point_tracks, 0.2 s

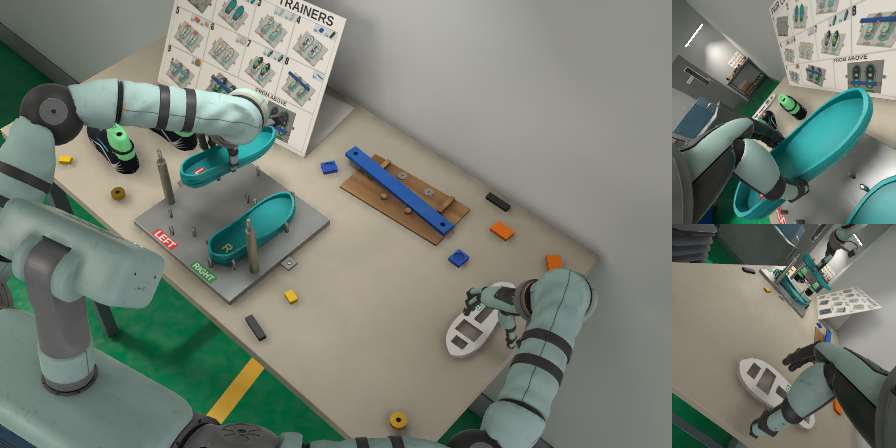R 257 170 1317, -1 64 77, -68 -56 47, 78, tips 13 -6 104, 18 84 105, 3 85 105. L -210 -123 1456, -1 64 77, 67 57 -47, 52, tips 13 -10 104, 17 -74 106, 3 -74 105. Base. Camera 1195, 1 -64 -77
0: (500.6, 282.8, 1.225)
1: (511.7, 343.4, 1.294)
2: (466.3, 306.9, 1.340)
3: (0.013, -0.006, 0.104)
4: (0.018, 0.084, 0.105)
5: (0.003, 0.085, 0.105)
10: (214.6, 107.8, 1.364)
11: (233.5, 167.1, 1.440)
12: (210.0, 146.4, 1.473)
13: (0.013, -0.010, 0.104)
14: (0.017, -0.074, 0.106)
15: (0.003, -0.074, 0.105)
base: (0.000, 0.000, 0.000)

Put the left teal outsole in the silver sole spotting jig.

0: (500.7, 282.9, 1.225)
1: (511.8, 343.5, 1.294)
2: (466.3, 306.9, 1.339)
10: (214.7, 107.8, 1.364)
11: (231.1, 164.9, 1.443)
12: (212.4, 148.4, 1.470)
13: (0.014, -0.021, 0.103)
14: (0.017, -0.068, 0.106)
15: (0.003, -0.071, 0.105)
base: (-0.007, -0.008, 0.059)
